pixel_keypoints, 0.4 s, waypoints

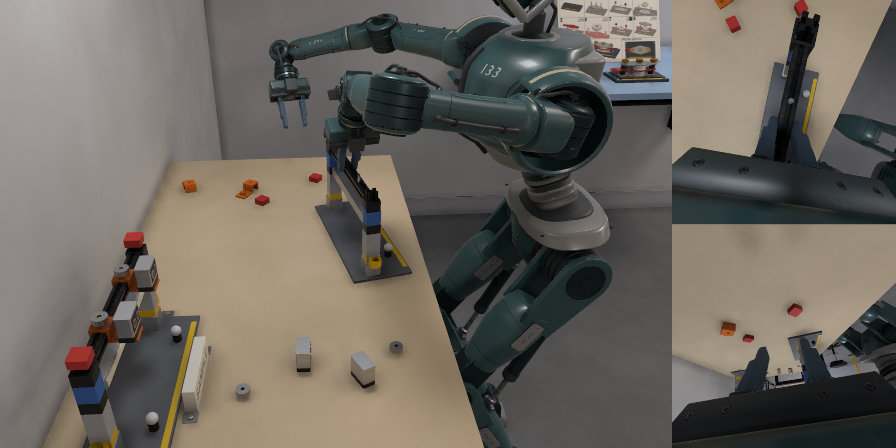R -113 -282 1650, 18 97 -16, 96 -14 23, 44. L 26 -132 1312, -8 64 76, 96 -14 22, 19. Base. Camera 734, -1 -86 -51

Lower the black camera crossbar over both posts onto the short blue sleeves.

R451288500 L516349501515411500506412503
